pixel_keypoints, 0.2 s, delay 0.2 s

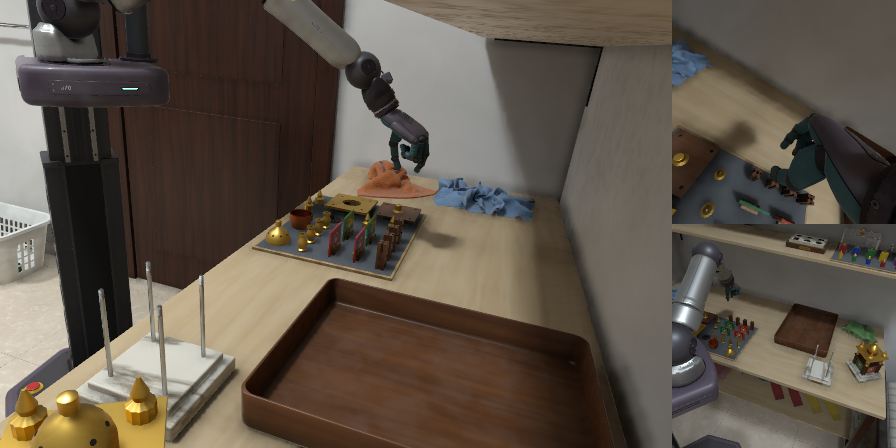R 165 -134 1104, -2 86 51, 94 19 -28, 17, tips 15 24 125, 15 69 125, 6 44 74, -10 40 66, -21 39 59. Camera 472, 8 -93 -37

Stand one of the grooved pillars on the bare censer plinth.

R573370518561441516574445518t500500500i500500500m500500500r500500500l500500500
